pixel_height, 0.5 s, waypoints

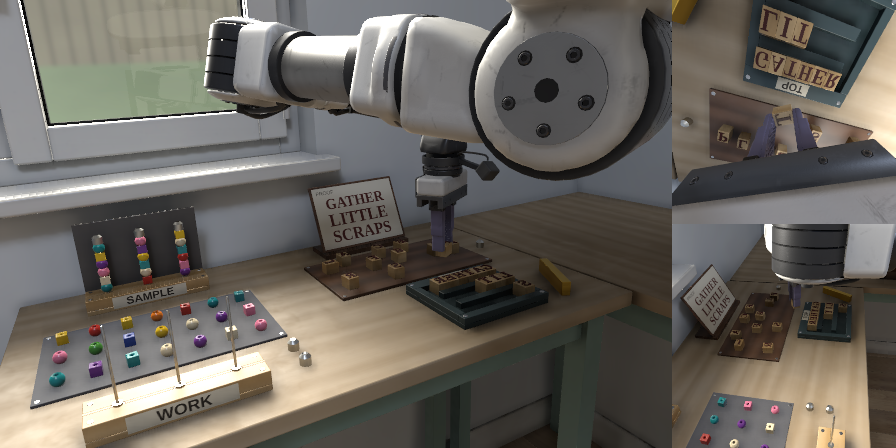R 170 274 808, -1 100 0, -56 -1 -83, 25. Base. Camera 336, -2 27 96, 100 6 0

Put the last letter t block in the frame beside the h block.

R461254061501419500489 B500500500
